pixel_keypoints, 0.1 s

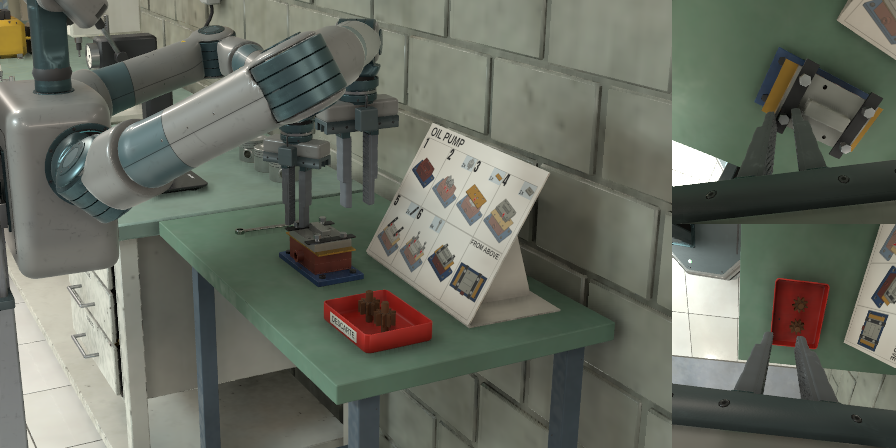R 35 -43 1771, 1 95 31, 91 -14 39, 30. L -78 -9 2149, 0 95 32, 87 16 -46, 21. Camera 756, 0 -95 -31

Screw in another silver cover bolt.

R520354500 L460405500471491504451491496
